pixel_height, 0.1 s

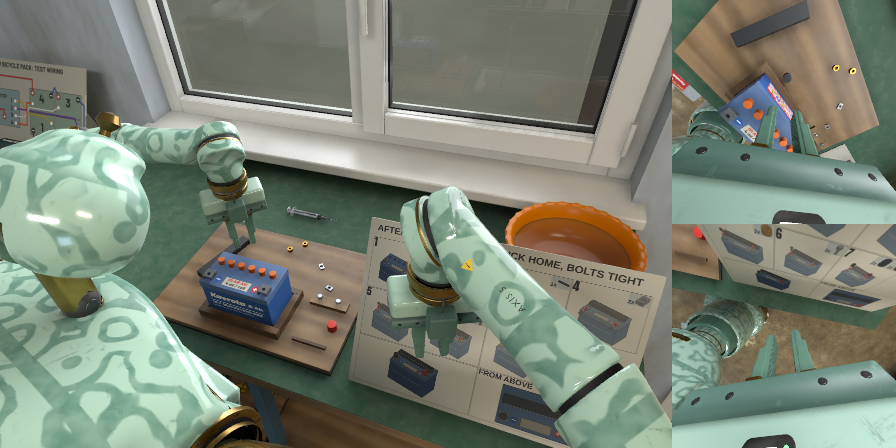R 85 544 368, 1 100 0, 100 -1 4, 21. L -229 620 684, 0 100 -1, 94 0 34, 21. Base. Camera 772, -5 66 75, 100 8 0

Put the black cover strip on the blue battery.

R430345228 L230231131501544500508 B500500500
